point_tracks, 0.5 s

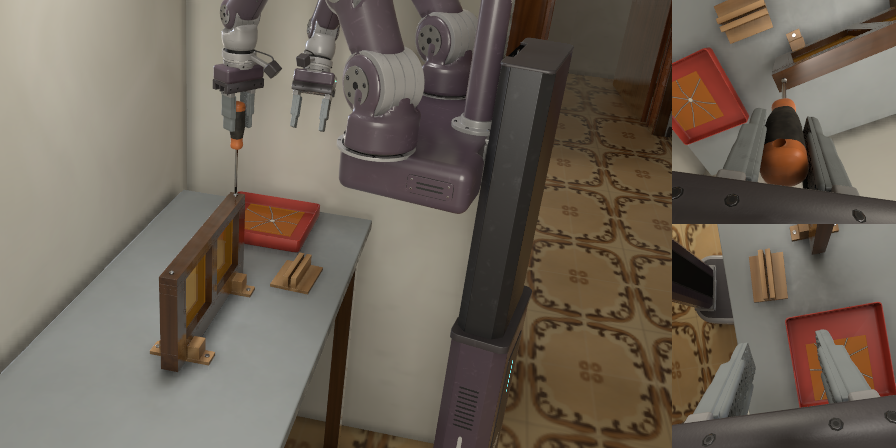R -65 -233 1863, -16 99 2, -98 -16 15, 57. L -204 -210 1654, -8 90 44, -71 26 -66, 33. Base. Camera 928, 8 -89 -44
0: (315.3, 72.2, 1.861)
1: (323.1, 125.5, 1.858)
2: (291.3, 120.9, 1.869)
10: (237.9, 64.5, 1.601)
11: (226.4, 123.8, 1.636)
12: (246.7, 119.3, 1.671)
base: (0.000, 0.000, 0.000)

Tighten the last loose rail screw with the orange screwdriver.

0: (315.4, 72.2, 1.861)
1: (323.2, 125.5, 1.858)
2: (291.4, 120.9, 1.869)
10: (238.0, 64.1, 1.601)
11: (238.0, 122.6, 1.646)
12: (235.2, 119.4, 1.662)
